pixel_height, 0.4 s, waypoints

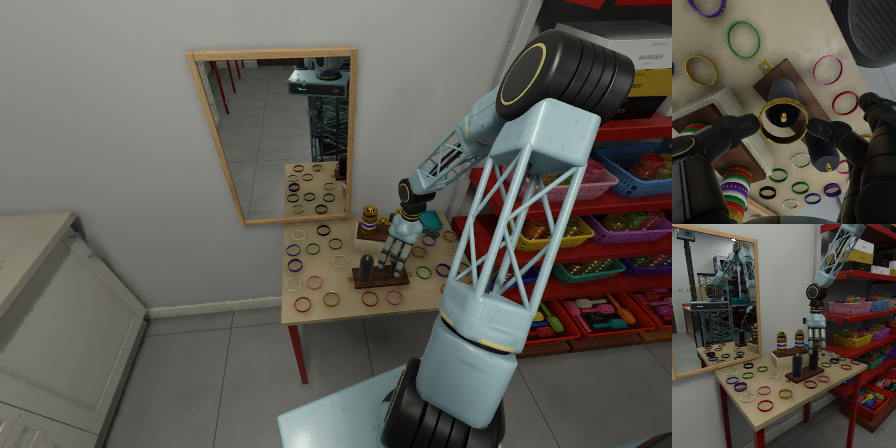R 232 808 665, -1 100 -1, -57 -2 -82, 53, tips 0 -40 164, 30 94 176, 0 36 167, -30 94 176. Base. Camera 956, 0 71 71, 100 0 0

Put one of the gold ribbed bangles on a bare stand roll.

R398261089500500500485t500517494i500500500m500475491r500500500
